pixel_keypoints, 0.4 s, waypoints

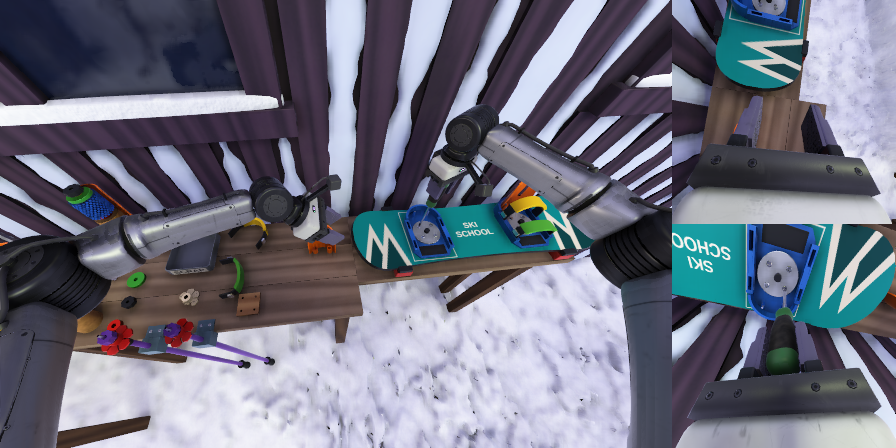R 271 -92 596, 0 57 82, -87 41 -29, 29. L -5 10 548, 70 34 62, 11 81 -57, 50. Base. Head -6 55. Camera 662, 0 -57 -82

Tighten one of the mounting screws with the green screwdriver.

R620390502600443500601450504 L456477500 B500500500
